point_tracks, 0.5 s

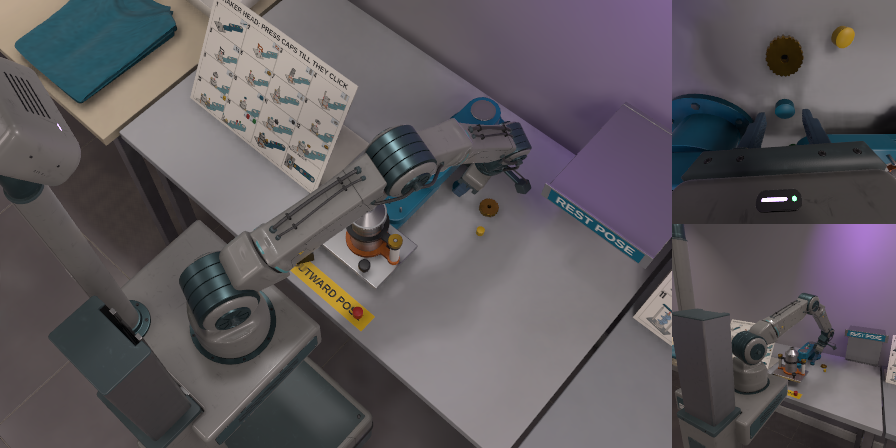R 292 -95 1743, -22 29 93, -58 73 -37, 52. Base. Camera 1555, -3 -46 -89
0: (487.1, 161.2, 1.631)
1: (473.6, 169.5, 1.756)
2: (456.9, 192.1, 1.730)
base: (0.000, 0.000, 0.000)

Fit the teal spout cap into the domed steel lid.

0: (479.1, 165.4, 1.658)
1: (468.5, 174.3, 1.783)
2: (451.1, 195.9, 1.757)
